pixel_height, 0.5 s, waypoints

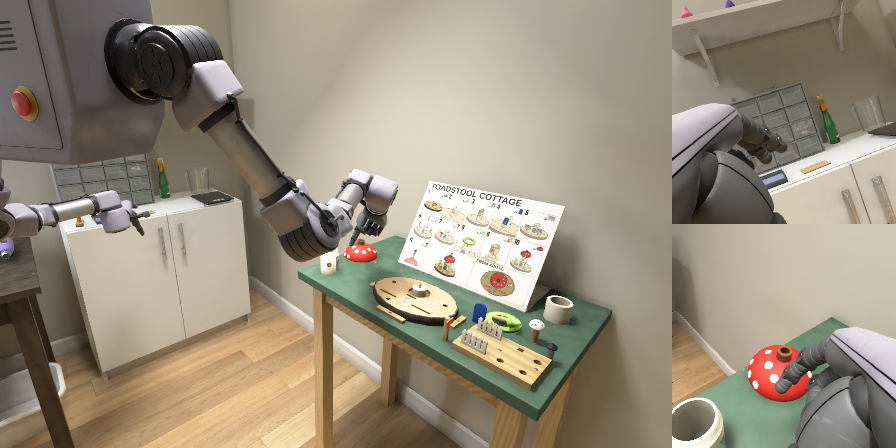R 66 397 1026, -41 90 12, 36 4 93, 42, tips 15 7 124, 24 85 126, 5 43 74, -11 40 66, -27 38 59. L -734 420 1259, -7 70 71, 50 64 -58, 96, tips 15 12 123, 26 -105 124, 5 -106 125, -16 -106 122, -40 -102 103. Base. Camera 528, 0 33 95, 100 -1 0

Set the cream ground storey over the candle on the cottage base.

R347233134500478499501t500500500i499500500m500500500r500500500l500500499 L136219108500500500500 B500500500
